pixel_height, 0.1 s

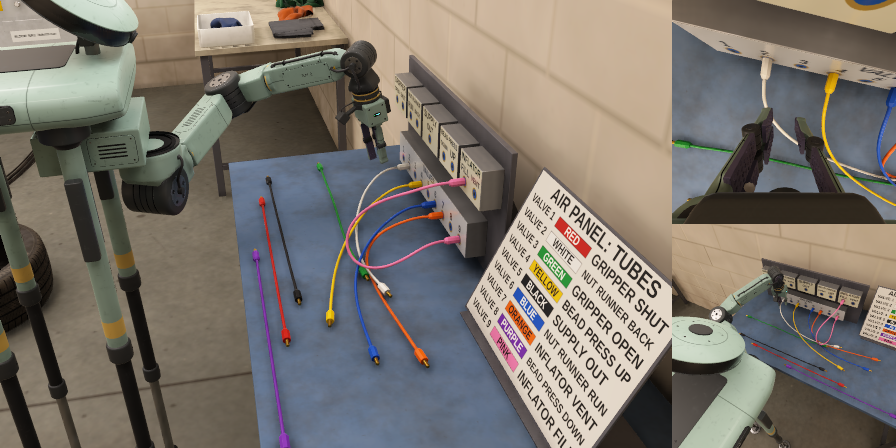R 82 675 1561, 19 98 7, 38 0 -93, 28. Base. Camera 800, -2 49 87, 100 4 0

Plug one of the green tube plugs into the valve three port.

R368148126500471501500 B500500500
